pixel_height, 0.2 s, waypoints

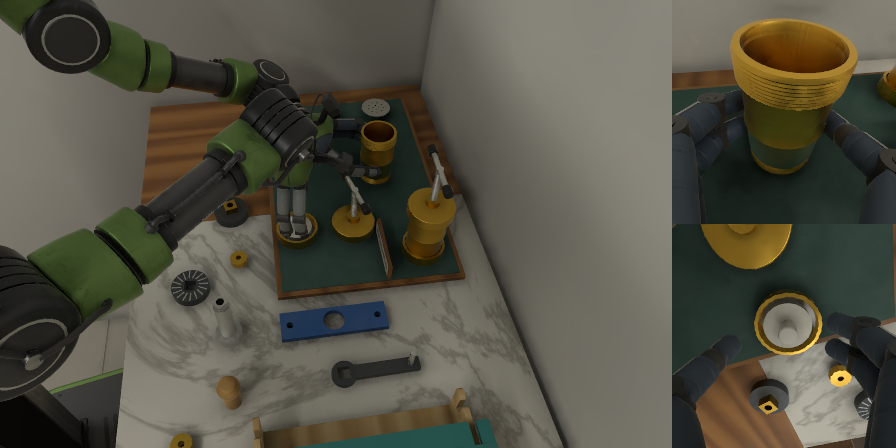R -52 647 559, 3 100 0, -10 1 -100, 67, tips 0 -43 145, 12 40 147, -12 41 147. L 76 667 699, 93 34 -12, -13 0 -99, 52, tips 0 35 145, 12 -33 146, -12 -34 146. Base. Camera 720, 1 78 63, 100 -1 0

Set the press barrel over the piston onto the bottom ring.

R308190112502482477544t500477500i500524500m500525500 L373156053500500500485t500487497i500511498m500512498 B500500500
